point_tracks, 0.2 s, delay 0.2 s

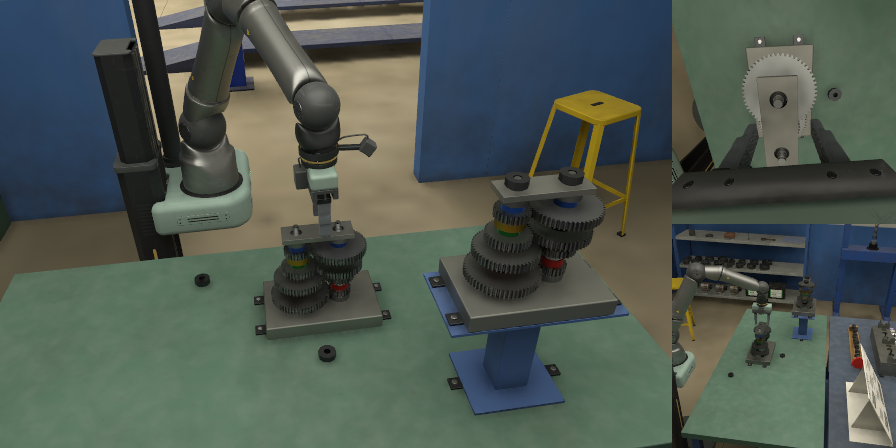R -27 -8 1058, 2 83 55, 19 54 -82, 62. Base. Camera 797, -2 -84 -55
0: (318.2, 160.8, 0.992)
1: (317.1, 207.2, 1.092)
2: (324.4, 230.6, 1.024)
base: (0.000, 0.000, 0.000)

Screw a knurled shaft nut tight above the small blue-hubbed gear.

0: (319.7, 182.2, 0.936)
1: (307.8, 232.0, 1.028)
2: (337.2, 252.0, 0.975)
